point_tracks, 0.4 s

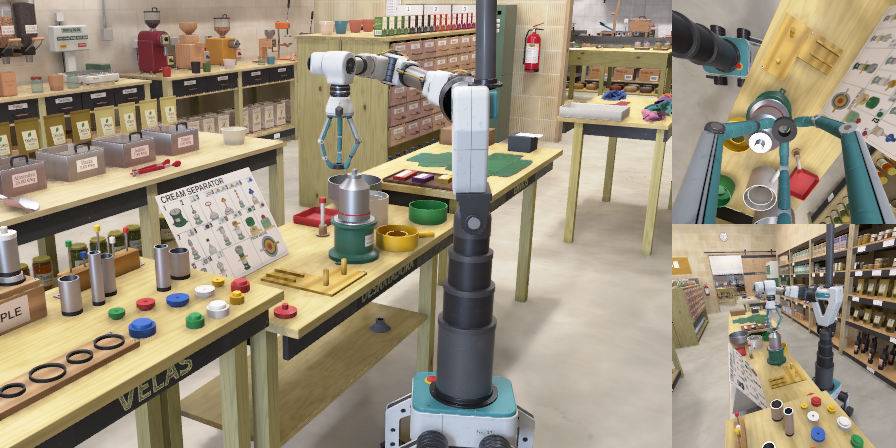R 10 -177 2194, -1 96 29, -85 -16 50, 32, tips 0 -22 199, 20 11 199, -19 11 199. Base. Camera 773, 0 -96 -29
0: (338.7, 123.4, 2.159)
1: (345.8, 164.6, 2.181)
2: (330.7, 162.5, 2.207)
3: (0.000, -0.022, 0.199)
4: (0.020, 0.011, 0.199)
5: (-0.019, 0.011, 0.199)
base: (0.000, 0.000, 0.000)

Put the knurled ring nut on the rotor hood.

0: (353.5, 121.8, 2.199)
1: (359.4, 161.5, 2.230)
2: (347.4, 160.9, 2.239)
3: (0.000, -0.013, 0.197)
4: (0.007, 0.004, 0.195)
5: (-0.006, 0.004, 0.194)
